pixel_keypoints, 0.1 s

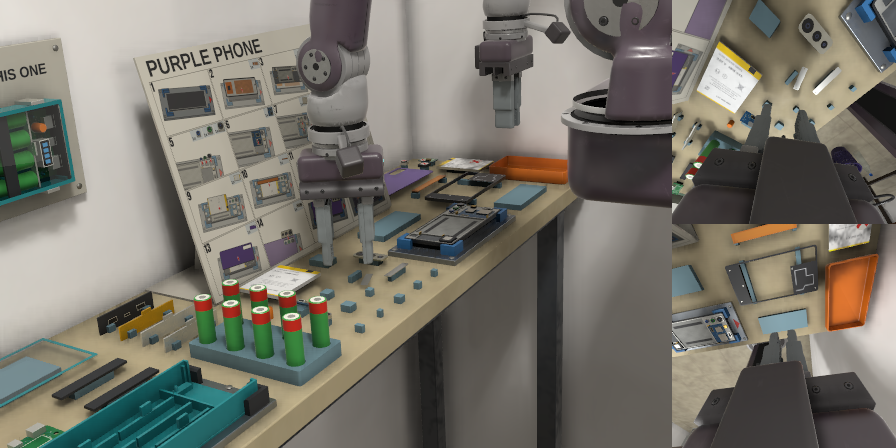R 265 -163 1302, 8 95 30, 56 -29 78, 12. L 14 32 995, 8 94 32, 99 -5 -9, 36. Base. Camera 394, -7 -95 -31

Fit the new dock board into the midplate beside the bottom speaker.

R668225500665345500673339500 L484401485515550480468549489 B500500500
